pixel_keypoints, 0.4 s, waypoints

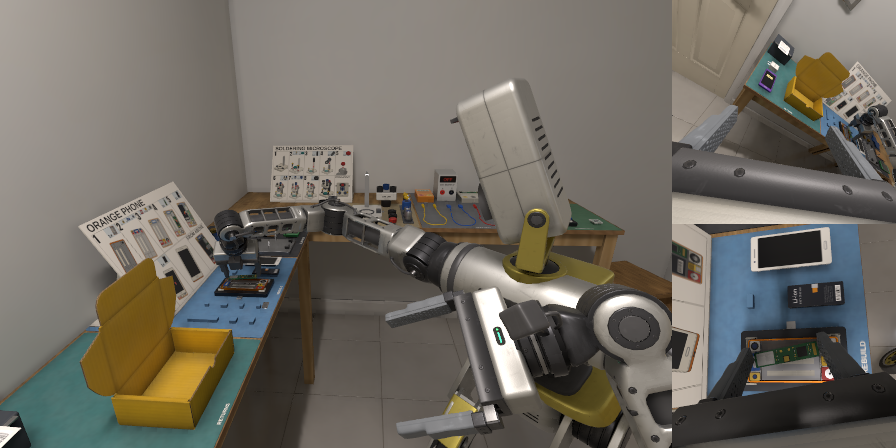R -268 137 1077, -3 64 77, 100 -4 7, 79. L 74 157 408, -88 34 34, 0 -71 70, 110. Camera 1322, -2 -94 -34

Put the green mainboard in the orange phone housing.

R398536511394571517424572503
